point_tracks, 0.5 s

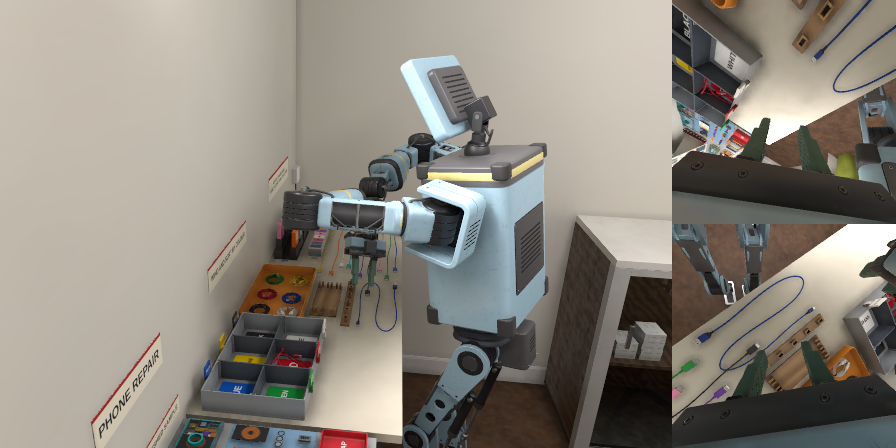R 108 92 1746, -5 100 -2, -46 -5 -89, 47. L 77 163 1564, -8 98 -16, 93 13 34, 39. Base. Camera 872, 3 -93 -35
0: (370.7, 214.2, 1.749)
1: (373.0, 251.9, 1.776)
2: (364.5, 251.9, 1.716)
10: (364.9, 238.7, 1.583)
11: (371.3, 281.4, 1.574)
12: (352.5, 279.4, 1.554)
base: (0.000, 0.000, 0.000)

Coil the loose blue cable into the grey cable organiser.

0: (370.8, 214.4, 1.747)
1: (372.9, 252.0, 1.775)
2: (364.4, 252.1, 1.715)
10: (364.8, 239.0, 1.582)
11: (371.2, 281.7, 1.573)
12: (352.4, 279.7, 1.553)
base: (0.020, -0.033, -0.046)
